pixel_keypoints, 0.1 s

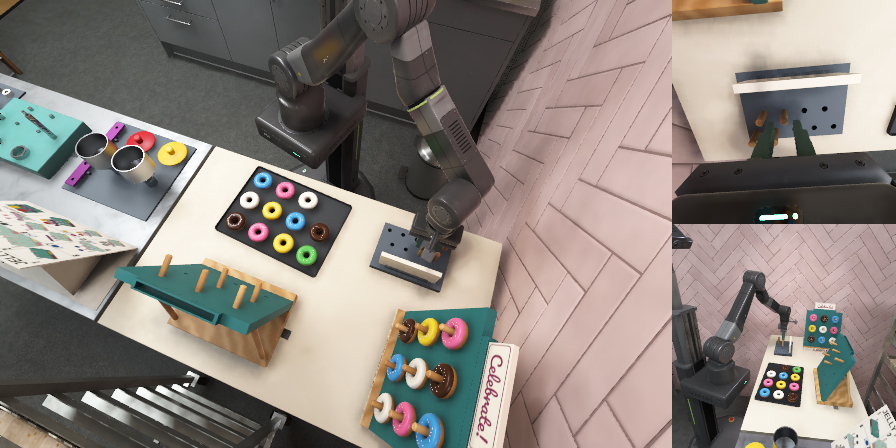R 233 55 843, 1 42 91, -93 -33 16, 26. Base. Camera 888, -1 -41 -91

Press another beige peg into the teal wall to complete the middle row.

R598507524595538522578529521 B500500500
